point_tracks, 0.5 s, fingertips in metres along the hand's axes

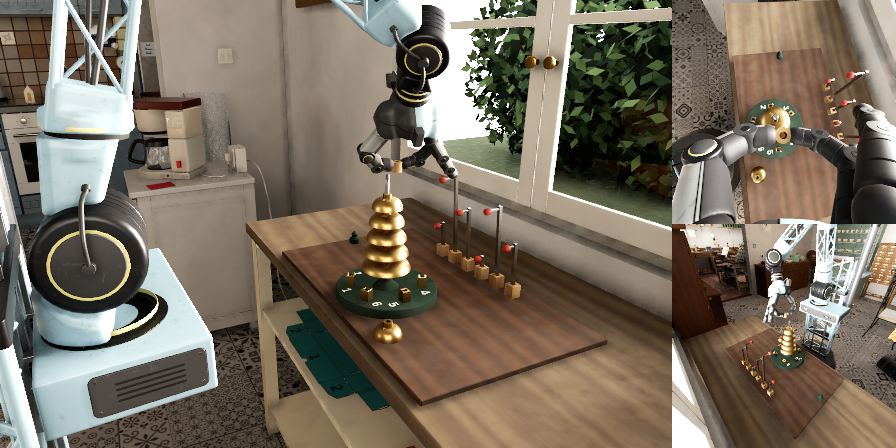R 118 -110 998, -5 58 81, 98 -14 16, 13, tips 0 -21 157, 30 98 175, 0 15 159, -30 105 172. Base. Camera 529, -2 -94 -33
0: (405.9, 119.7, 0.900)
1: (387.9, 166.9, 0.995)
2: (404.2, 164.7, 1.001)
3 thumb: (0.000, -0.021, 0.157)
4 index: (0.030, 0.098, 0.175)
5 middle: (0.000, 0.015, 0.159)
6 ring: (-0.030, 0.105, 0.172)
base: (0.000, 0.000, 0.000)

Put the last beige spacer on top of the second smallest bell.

0: (395.8, 123.7, 0.928)
1: (382.3, 168.8, 1.024)
2: (392.1, 167.5, 1.027)
3 thumb: (0.000, -0.013, 0.154)
5 middle: (0.000, 0.002, 0.152)
6 ring: (-0.030, 0.108, 0.170)
